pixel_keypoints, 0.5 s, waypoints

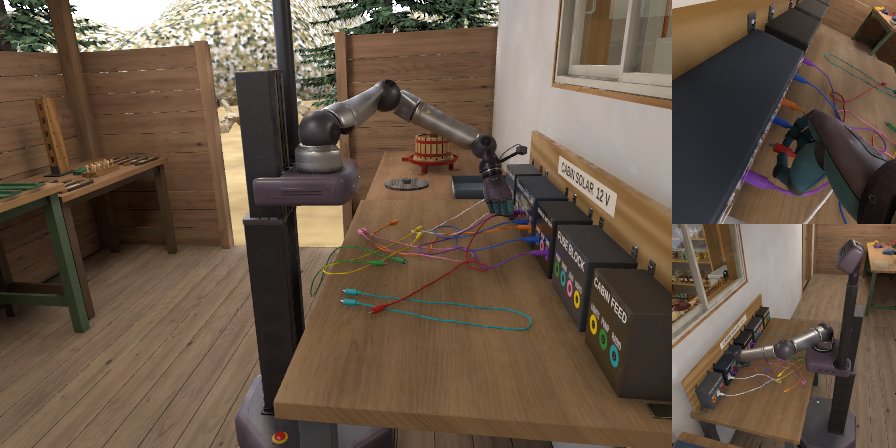R 524 -16 1421, 35 87 34, -16 41 -90, 2, tips 19 34 106, 18 57 108, 6 45 62, -10 43 55, -22 42 51. Base. Camera 1309, -5 -95 -32

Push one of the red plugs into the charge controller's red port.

R668439500676491497678494502t501508497i501493496m500500500r500500500l500500500 B500500500
